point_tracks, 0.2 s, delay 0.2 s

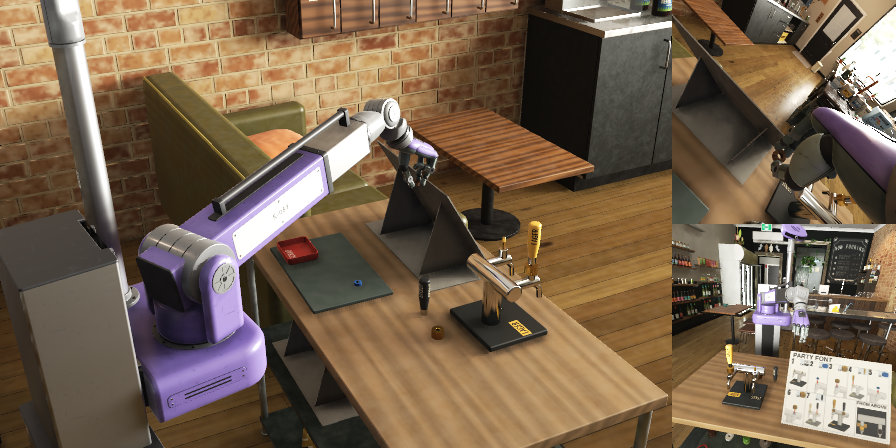R 195 -105 1939, 4 89 46, 84 -28 47, 12, tips 15 33 122, 23 61 123, 6 60 123, -8 30 66, -17 31 59. Base. Camera 1886, -4 -89 -46
0: (415.4, 133.6, 1.884)
1: (409.8, 181.5, 1.932)
2: (420.3, 178.2, 1.947)
3: (0.015, 0.033, 0.122)
4: (0.023, 0.061, 0.123)
5: (0.006, 0.060, 0.123)
6: (-0.008, 0.030, 0.066)
7: (-0.017, 0.031, 0.059)
base: (0.000, 0.000, 0.000)

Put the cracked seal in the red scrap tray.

0: (379.9, 136.4, 1.941)
1: (377.2, 182.3, 1.990)
2: (383.3, 180.1, 2.001)
3: (0.016, 0.040, 0.120)
4: (0.023, 0.058, 0.122)
5: (0.006, 0.058, 0.122)
6: (-0.008, 0.030, 0.065)
7: (-0.016, 0.031, 0.060)
